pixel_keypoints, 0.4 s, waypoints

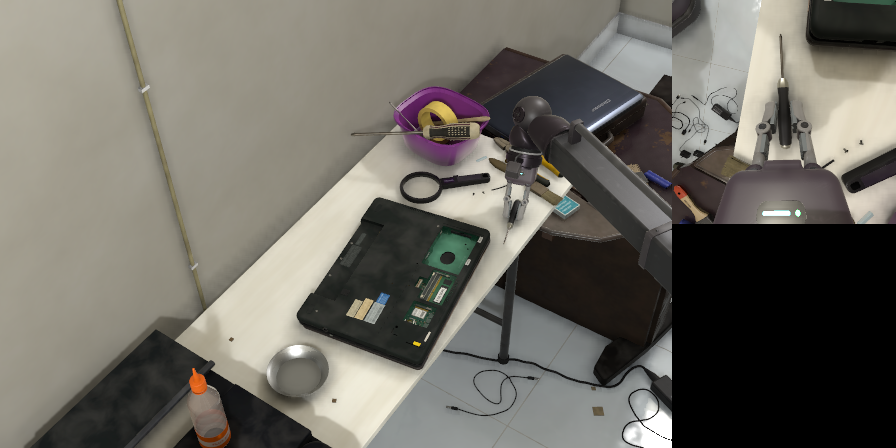R 351 -22 1785, -13 96 26, -93 -21 29, 14. Camera 1292, -7 -70 -71

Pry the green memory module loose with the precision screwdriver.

R688381491681472493671469491
